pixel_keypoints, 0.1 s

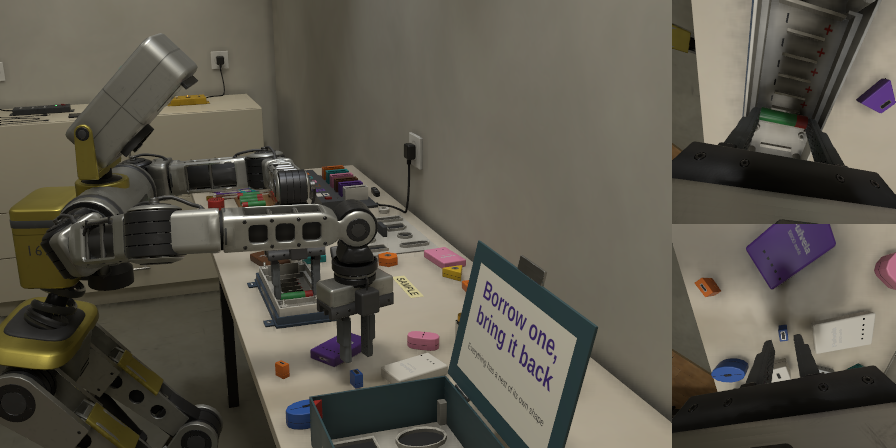R 32 197 1255, 3 95 30, 86 -18 47, 28. L -77 128 1568, 3 95 30, 97 -10 23, 64. Base. Camera 1430, -3 -95 -30

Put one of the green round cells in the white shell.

R518580500 L457510500483593501437601499 B500500500
